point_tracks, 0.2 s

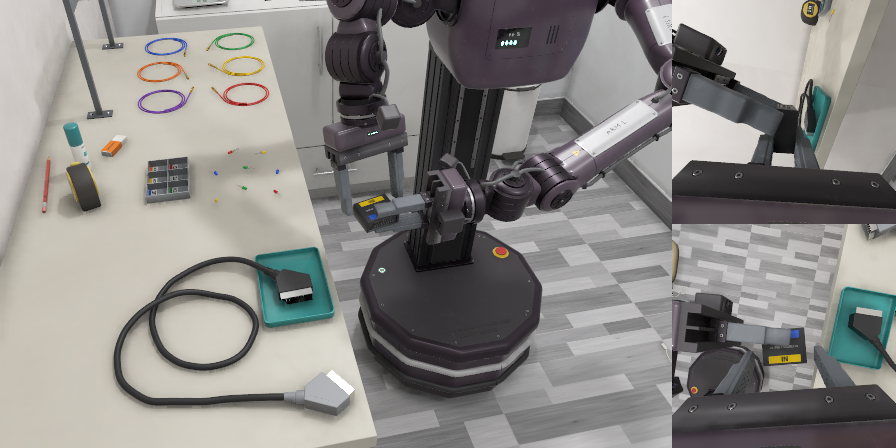R 54 -39 880, 13 89 44, -89 30 -35, 75. L 68 -9 876, -96 18 -23, -3 72 70, 21. Camera 1495, 0 -76 -65
0: (362.5, 119.2, 0.827)
1: (398.3, 187.9, 0.897)
2: (343.2, 206.2, 0.864)
10: (454.7, 203.3, 0.903)
11: (379.7, 226.9, 0.890)
12: (382.1, 206.7, 0.861)

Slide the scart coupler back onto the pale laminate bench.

0: (362.0, 122.1, 0.833)
1: (397.7, 190.6, 0.902)
2: (342.6, 208.5, 0.869)
10: (454.9, 203.1, 0.903)
11: (380.5, 221.5, 0.883)
12: (381.7, 211.7, 0.869)
